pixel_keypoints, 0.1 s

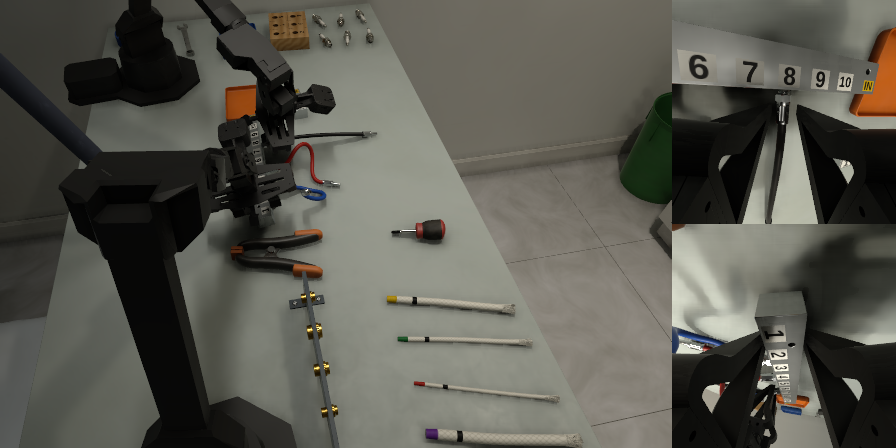R -134 -33 883, 9 26 96, -97 26 2, 30. L -131 -171 991, -15 38 91, -25 -91 34, 23. Camera 672, 0 -65 -76

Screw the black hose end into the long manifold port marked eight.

R409439500438467500414476500 L437322499434367497437383502
